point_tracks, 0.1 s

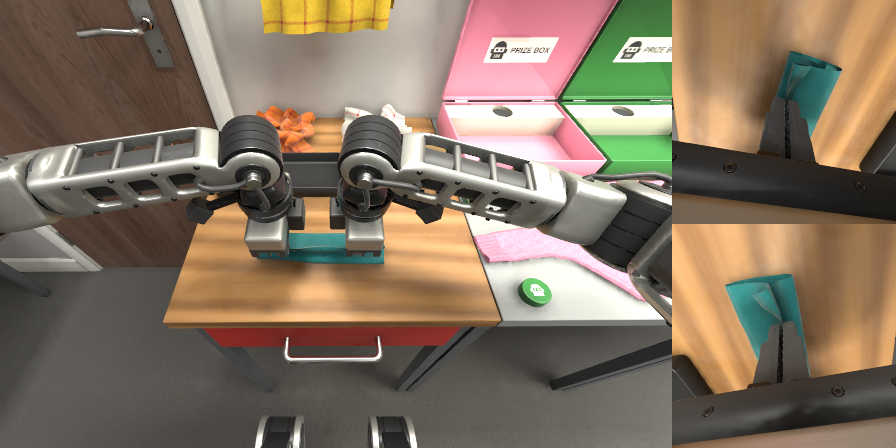R 36 36 491, 0 53 85, 0 85 -53, 2. L -89 38 490, 0 54 84, 0 -84 54, 2. Base. Head 0 52. Camera 1248, 0 -62 -79
0: (362.7, 202.1, 0.389)
1: (356.8, 239.3, 0.497)
2: (357.3, 251.0, 0.485)
10: (267.0, 202.5, 0.388)
11: (281.9, 240.0, 0.495)
12: (280.6, 251.7, 0.484)
base: (0.000, 0.000, 0.000)
head: (0.000, 0.908)

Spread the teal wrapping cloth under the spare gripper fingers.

0: (362.9, 208.3, 0.385)
1: (357.0, 244.9, 0.492)
2: (357.5, 256.1, 0.481)
10: (266.4, 207.7, 0.385)
11: (281.4, 244.8, 0.491)
12: (280.2, 255.7, 0.481)
